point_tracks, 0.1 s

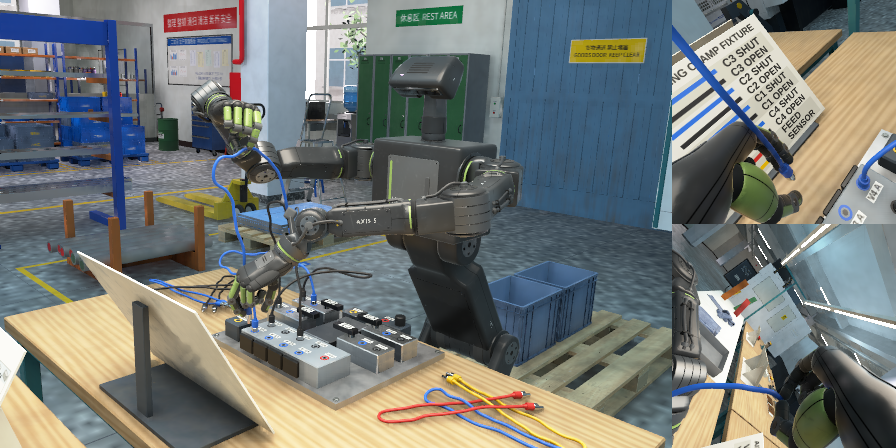R -172 -142 1190, 14 89 -44, 60 -43 -67, 0, tips 18 36 107, 19 52 109, 7 45 63, -10 43 56, -22 42 51. L -170 172 1267, -11 89 44, 95 -4 32, 31, tips 15 -24 124, 24 -70 125, 6 -70 125, -10 -40 67, -22 -39 60. Base. Camera 612, 3 -97 -23
0: (241.5, 100.2, 1.243)
1: (243.7, 152.4, 1.197)
2: (248.9, 147.1, 1.184)
3: (0.018, 0.036, 0.107)
4: (0.019, 0.052, 0.109)
5: (0.007, 0.045, 0.063)
6: (-0.010, 0.043, 0.056)
7: (-0.022, 0.042, 0.051)
10: (255.9, 255.9, 1.214)
11: (264.8, 305.4, 1.275)
12: (240.4, 307.5, 1.259)
13: (0.015, -0.024, 0.124)
14: (0.024, -0.070, 0.125)
15: (0.006, -0.070, 0.125)
16: (-0.010, -0.040, 0.067)
17: (-0.022, -0.039, 0.060)
base: (0.000, 0.000, 0.000)

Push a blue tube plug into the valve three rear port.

0: (241.5, 100.1, 1.243)
1: (243.7, 152.3, 1.197)
2: (248.9, 147.0, 1.184)
3: (0.018, 0.044, 0.103)
4: (0.020, 0.045, 0.104)
6: (-0.010, 0.043, 0.055)
7: (-0.021, 0.042, 0.051)
10: (255.5, 255.9, 1.214)
11: (264.3, 305.4, 1.275)
12: (240.2, 307.5, 1.259)
13: (0.015, -0.025, 0.124)
15: (0.006, -0.069, 0.125)
17: (-0.021, -0.039, 0.060)
